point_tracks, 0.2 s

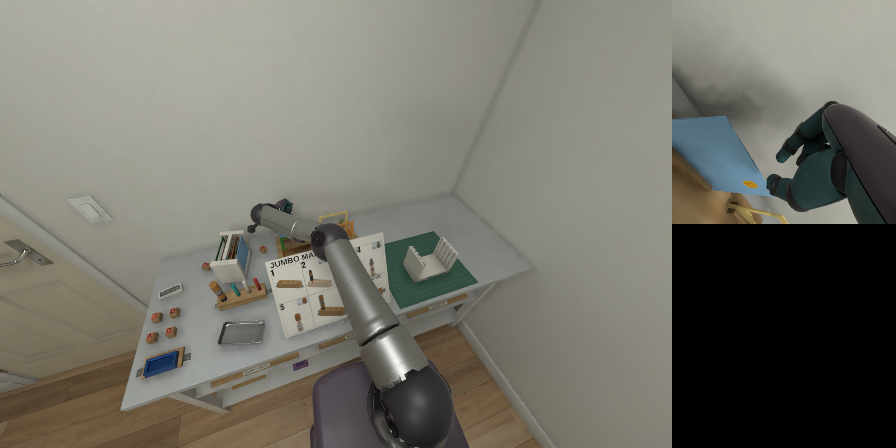R -207 -33 1034, 55 35 76, -37 -71 60, 6, tips 15 32 125, 15 61 125, 6 44 75, -10 40 66, -21 39 59. Base. Camera 856, 0 -71 -71
0: (270.3, 205.1, 0.943)
1: (290.9, 217.8, 1.026)
2: (289.5, 214.0, 1.041)
3: (0.015, 0.032, 0.125)
4: (0.015, 0.061, 0.125)
5: (0.006, 0.044, 0.075)
6: (-0.010, 0.040, 0.066)
7: (-0.021, 0.039, 0.059)
base: (0.000, 0.000, 0.000)

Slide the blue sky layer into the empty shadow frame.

0: (271.1, 209.6, 0.959)
1: (291.3, 221.8, 1.042)
2: (289.9, 217.8, 1.058)
3: (0.015, 0.032, 0.124)
4: (0.015, 0.062, 0.125)
5: (0.006, 0.044, 0.074)
